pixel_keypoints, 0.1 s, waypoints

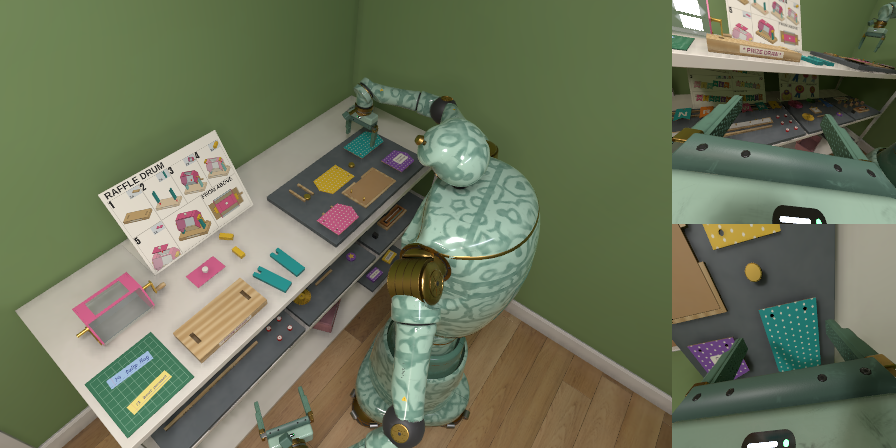R 97 -350 1671, -6 65 76, -78 -51 37, 110. L -152 471 1117, -36 -67 65, 93 -22 29, 110. Base. Camera 1132, 4 -66 -75

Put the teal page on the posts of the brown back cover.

R525335507535382506509362507 L456827499466748499419772499 B500500500
